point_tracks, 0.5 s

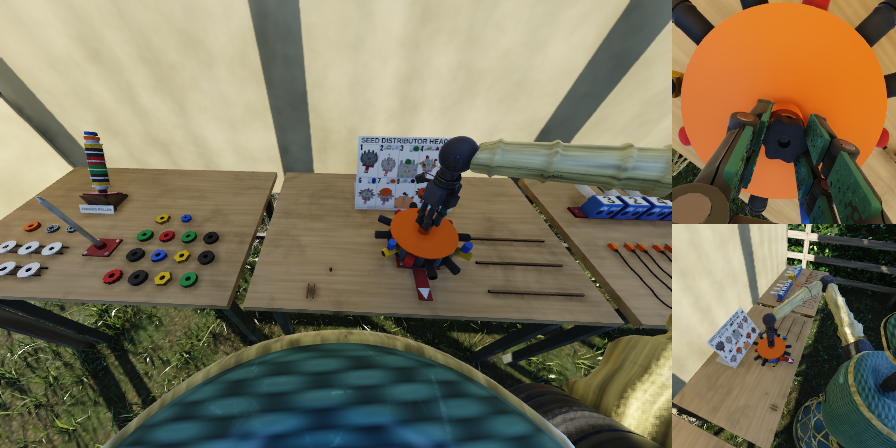R 295 -12 713, 0 67 74, 90 -33 30, 32. Base. Head -4 48. Camera 1496, 0 -67 -74
0: (441.0, 189.7, 0.624)
1: (421.3, 221.8, 0.706)
2: (433.9, 216.5, 0.721)
base: (0.000, 0.000, 0.000)
head: (-0.064, 0.838)

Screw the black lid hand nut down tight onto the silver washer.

0: (441.7, 189.8, 0.623)
1: (421.5, 216.6, 0.720)
2: (435.1, 221.8, 0.705)
